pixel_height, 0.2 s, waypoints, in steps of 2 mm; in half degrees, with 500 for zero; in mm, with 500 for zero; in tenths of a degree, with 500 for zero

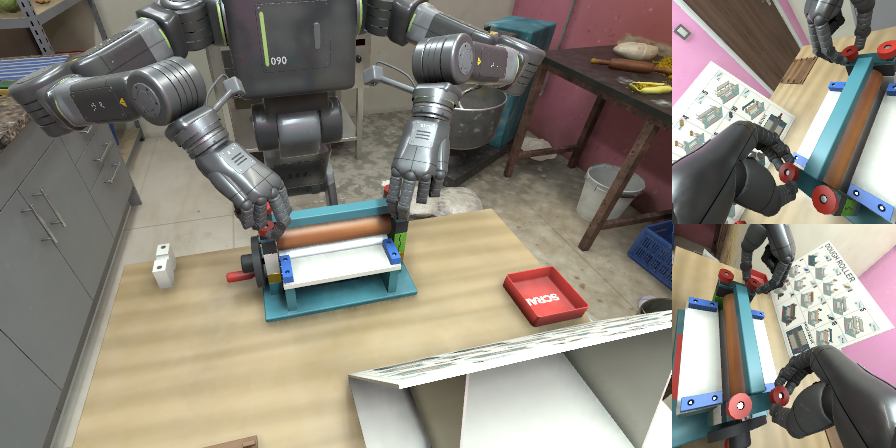R -115 370 437, -1 100 0, 89 1 -45, 17, tips 16 32 124, 23 66 125, 6 64 124, -10 40 60, -21 40 54. L 104 370 486, 0 100 0, 35 0 94, 17, tips 14 -31 123, 24 -64 125, 7 -63 124, -10 -40 60, -21 -40 55. Base. Camera 1429, -1 64 76, 100 1 0

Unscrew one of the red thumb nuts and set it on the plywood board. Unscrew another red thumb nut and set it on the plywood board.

R264224530500451499485t501515495i499492498m500494498r500501498l500501498 L402204530500451500485t502485495i499509498m499507497r500499497l500499498 B500500499
